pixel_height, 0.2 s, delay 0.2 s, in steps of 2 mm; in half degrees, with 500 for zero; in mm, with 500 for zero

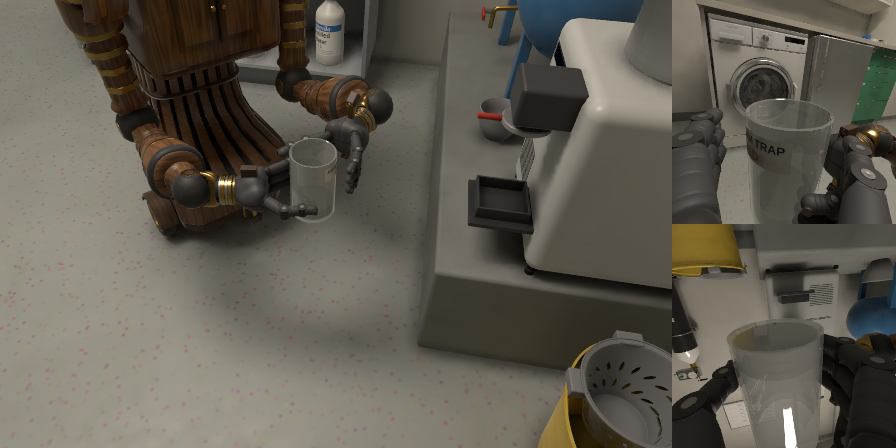R -35 692 775, 100 0 0, 0 -1 100, 80, tips 0 -54 145, 23 43 147, 0 44 147, -23 44 147. L -20 627 779, -51 0 -86, -86 0 51, 126, tips 0 76 145, 23 -74 147, 0 -74 147, -23 -74 146. Camera 1166, 2 71 70, 100 -2 0

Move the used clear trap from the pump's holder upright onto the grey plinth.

R309190237500500500485t500539494i500478497m500477497r500477497 L316163270500500500488t500489500i500510500m500511500r500511500
